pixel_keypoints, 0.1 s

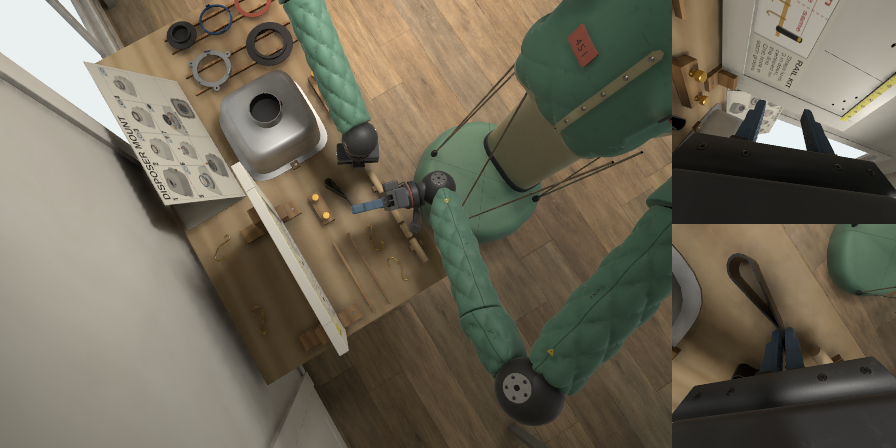R 58 -176 1285, 0 15 99, 100 -6 1, 6. L 51 -37 1099, -97 25 -1, 2 3 -100, 50. Base. Camera 1261, -1 -16 -99

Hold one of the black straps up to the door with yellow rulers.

R521389500516409500522408500 L566459500 B500500500
